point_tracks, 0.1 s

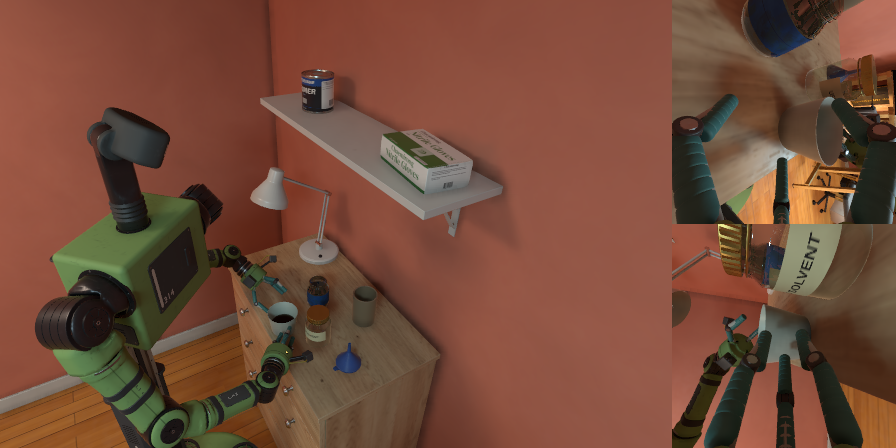R -154 352 1309, 14 -35 93, 67 73 17, 32. L -198 262 1449, 75 66 2, 51 -56 -65, 102. Camera 1071, 2 -84 -55
0: (275.8, 359.1, 1.198)
1: (280.5, 328.7, 1.305)
2: (291.8, 339.8, 1.314)
10: (252.5, 275.5, 1.447)
11: (285.9, 290.0, 1.409)
12: (271.4, 305.5, 1.488)

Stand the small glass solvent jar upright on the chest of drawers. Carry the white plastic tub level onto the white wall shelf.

0: (275.1, 360.2, 1.202)
1: (280.2, 329.6, 1.309)
2: (291.3, 340.8, 1.318)
10: (253.0, 276.2, 1.448)
11: (283.9, 293.5, 1.423)
12: (274.2, 303.6, 1.477)
